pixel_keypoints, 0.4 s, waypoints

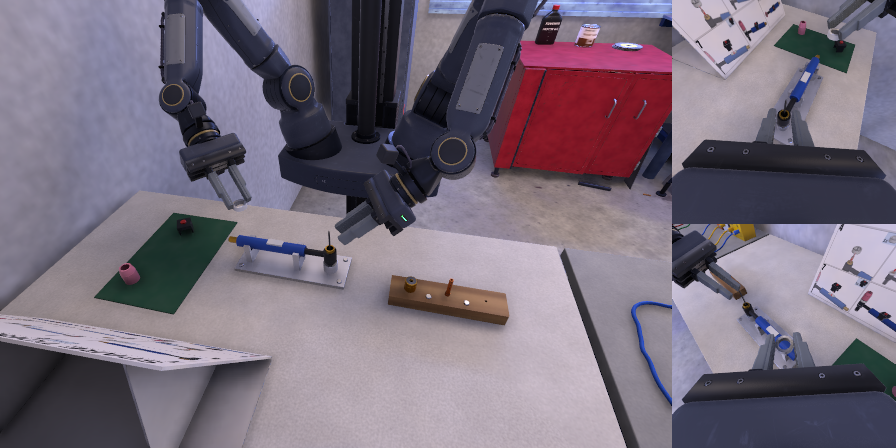R -186 -48 647, 51 85 -14, -79 41 -45, 25. L 15 14 620, -78 55 29, -17 -64 75, 22. Base. Camera 519, -2 -76 -65

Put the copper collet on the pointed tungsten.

R372383500406458491396464509 L640457480577516453594541448 B500500500
